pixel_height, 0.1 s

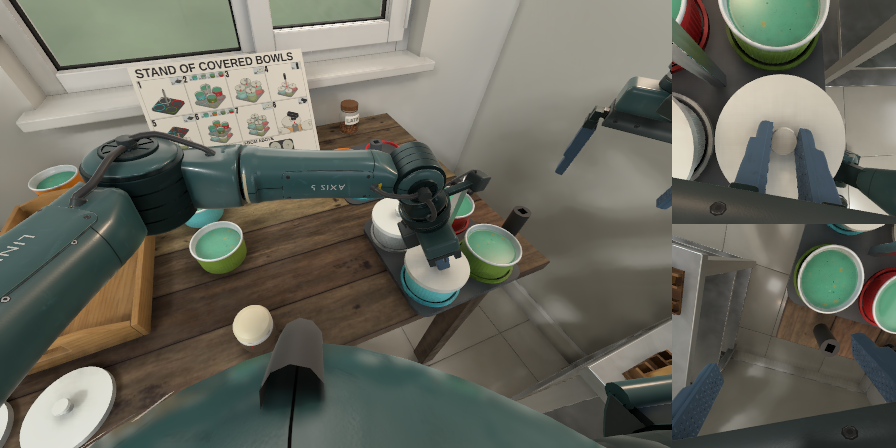R 390 244 306, 0 100 0, -78 0 62, 110. L 184 400 287, 42 91 5, 12 0 -99, 20. Base. Camera 492, 0 74 67, 100 0 0

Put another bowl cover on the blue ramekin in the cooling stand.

R612179248 L438256091499500500516 B500500500
